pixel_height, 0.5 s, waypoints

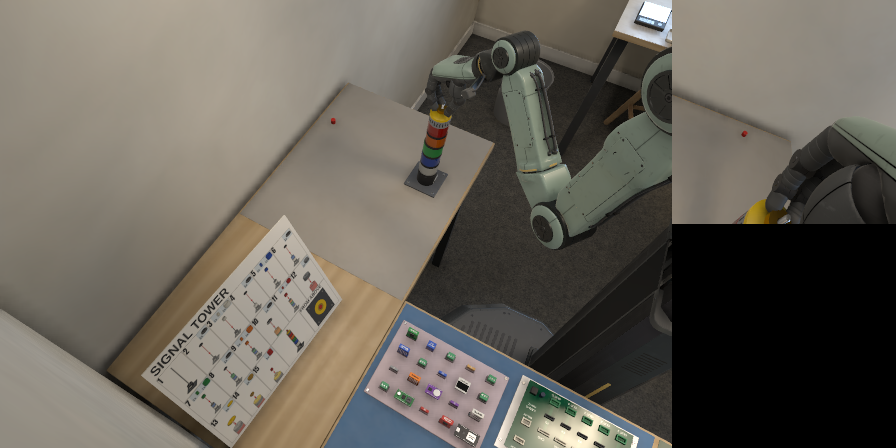R 246 884 873, 0 100 0, -60 0 80, 12, tips 18 40 148, 31 72 149, 7 71 149, -14 50 69. Base. Camera 1178, -1 85 52, 100 1 0

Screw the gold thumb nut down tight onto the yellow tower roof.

R442106294500541499488t506528489i498488496m500487494r500501498 B500500500
